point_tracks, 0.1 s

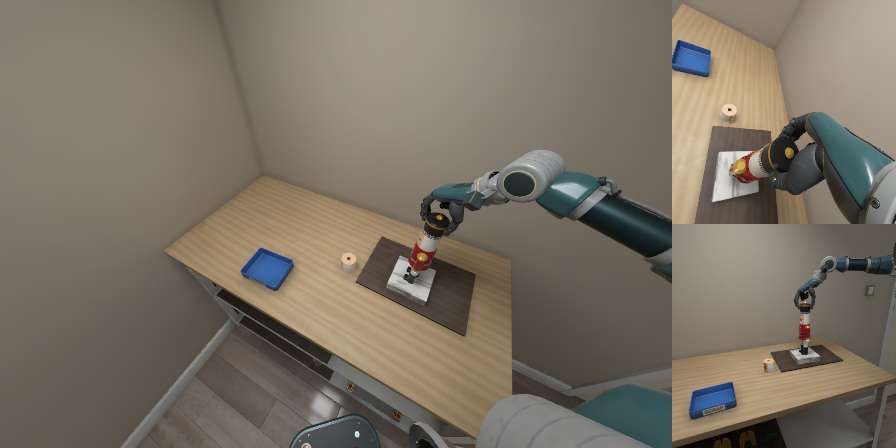R 256 -3 570, -1 70 71, -50 -62 60, 48, tips 14 15 124, 24 77 125, 5 78 125, -10 43 56, -22 41 51. Base. Camera 713, 0 -69 -72
0: (453.9, 182.8, 0.484)
1: (446.4, 230.4, 0.550)
2: (425.9, 213.9, 0.591)
3: (0.014, 0.015, 0.124)
4: (0.024, 0.077, 0.125)
5: (0.005, 0.078, 0.125)
6: (-0.010, 0.043, 0.056)
7: (-0.022, 0.041, 0.051)
base: (0.000, 0.000, 0.000)

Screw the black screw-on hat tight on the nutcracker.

0: (453.3, 183.2, 0.484)
1: (440.0, 229.7, 0.552)
2: (430.7, 215.0, 0.588)
3: (0.019, 0.040, 0.119)
4: (0.023, 0.067, 0.124)
5: (0.006, 0.067, 0.123)
7: (-0.021, 0.041, 0.051)
